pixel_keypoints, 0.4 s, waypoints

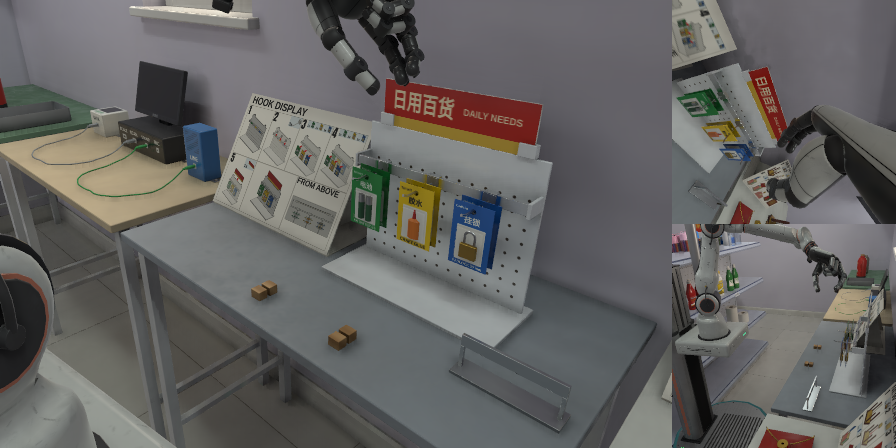R 72 -211 730, 51 86 -1, 67 -39 64, 60, tips 21 26 176, 34 107 178, 9 107 178, -14 57 93, -30 56 84. Base. Camera 542, 1 -90 -43

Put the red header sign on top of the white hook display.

R504169494529287493562272490t500500500i500500500m500500500r500500500l500500499 B501501500
